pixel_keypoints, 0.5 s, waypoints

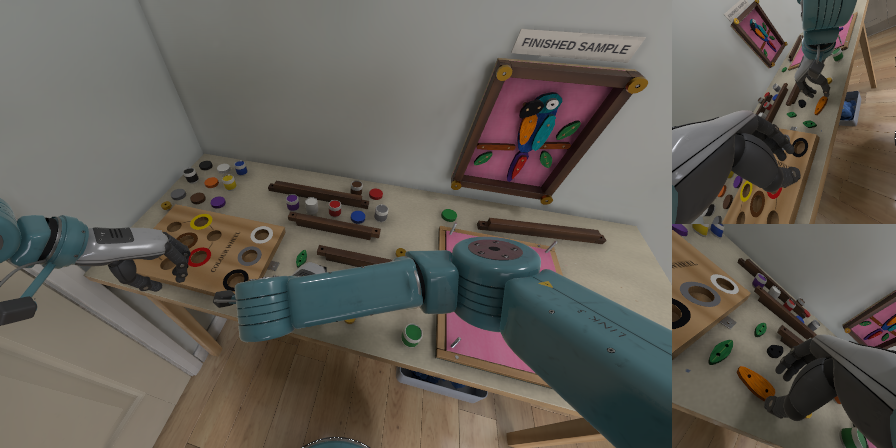R -53 154 549, 0 66 75, 43 -68 59, 35, tips 15 22 124, 24 72 125, 6 72 125. L -285 93 464, 0 66 75, -77 48 -42, 20, tips 15 -29 124, 24 -64 125, 6 -65 125. Base. Head 0 49. Camera 555, 0 -66 -75

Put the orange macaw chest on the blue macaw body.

R469578546467638543479608534t500499500i499500500m500500500 L291513501320589504342572498t499500500i500500500m500501500 B500500500 E496501
